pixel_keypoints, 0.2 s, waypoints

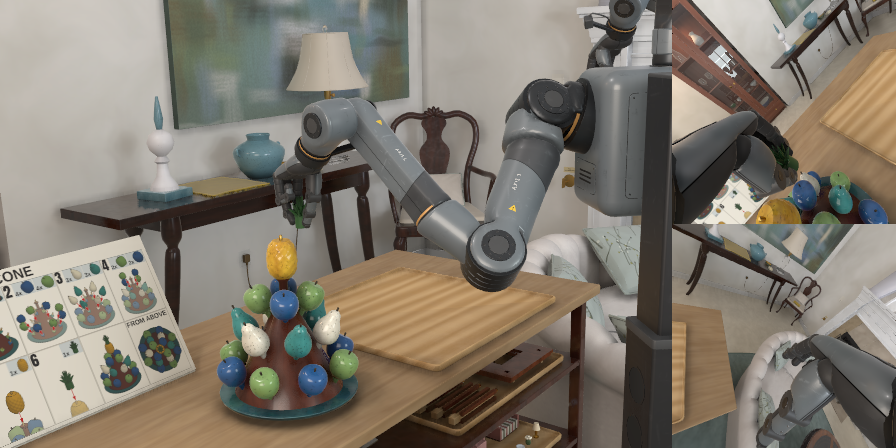R 620 -317 1866, 4 97 23, -4 -22 97, 96, tips 17 -13 122, 29 106 123, 6 107 125, -18 107 121. L -66 -13 1482, -3 96 28, 58 24 -78, 15, tips 17 -28 123, 25 -60 125, 6 -58 124, -14 -43 56. Base. Camera 645, -4 -97 -23

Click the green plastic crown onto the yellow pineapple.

R764219500 L453378468455478472448475464t503476492i499515495m500511495r500500500 B500500500
